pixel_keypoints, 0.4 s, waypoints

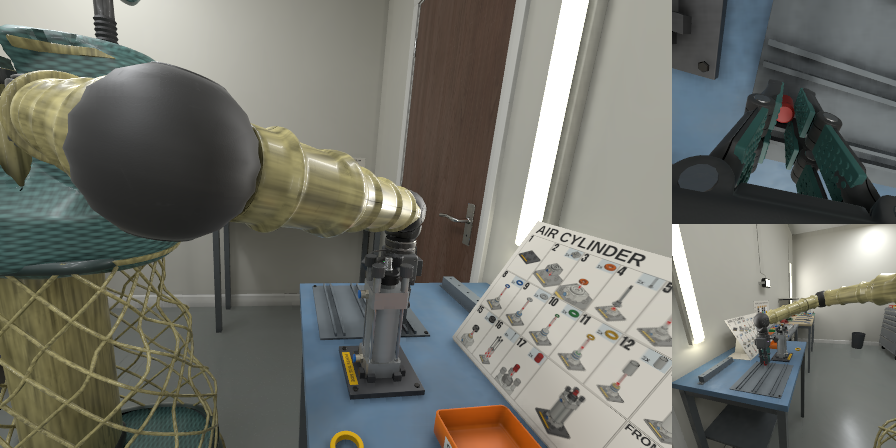R 125 197 676, -6 97 23, -14 -23 96, 14. Base. Camera 376, 6 -97 -22

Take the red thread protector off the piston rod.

R561557500559643487551624513 B500500500
